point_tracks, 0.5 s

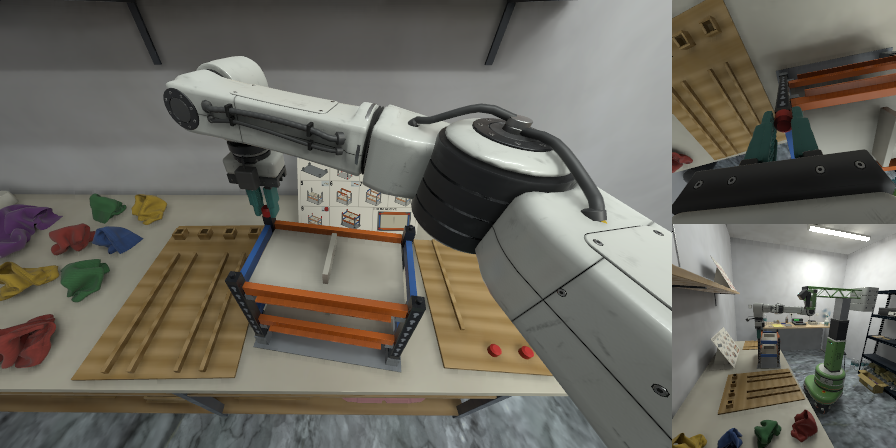R -147 -32 488, 0 73 68, 99 11 -12, 23. Base. Head 0 43. Camera 589, 0 -73 -68
0: (252.1, 154.9, 0.407)
1: (256.3, 206.8, 0.491)
2: (275.5, 208.8, 0.486)
base: (0.000, 0.000, 0.000)
head: (0.002, 0.750)

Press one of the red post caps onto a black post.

0: (252.2, 155.0, 0.406)
1: (261.3, 207.4, 0.489)
2: (270.4, 208.3, 0.487)
head: (0.000, 0.750)
